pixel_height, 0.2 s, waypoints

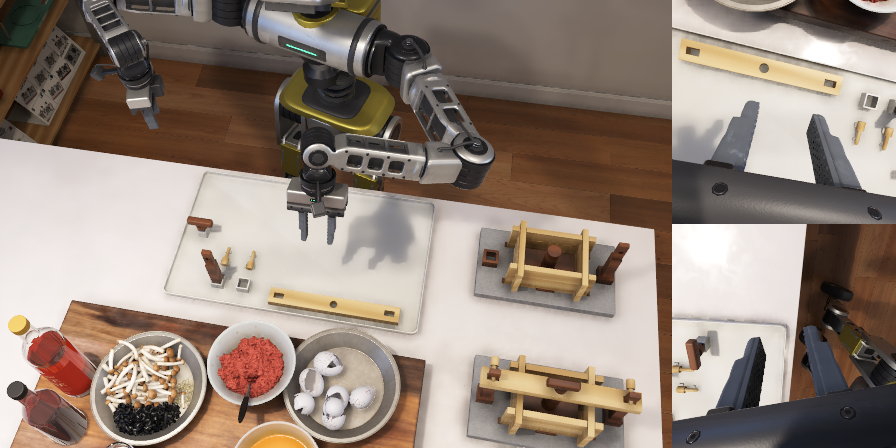R -462 1209 1007, 0 100 0, -10 0 100, 34. L -88 1211 691, -6 94 -34, -98 1 19, 42. Base. Camera 1432, -4 86 51, 100 4 0

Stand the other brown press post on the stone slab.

R152115223500500500500 L288234223500500500500 B500500500
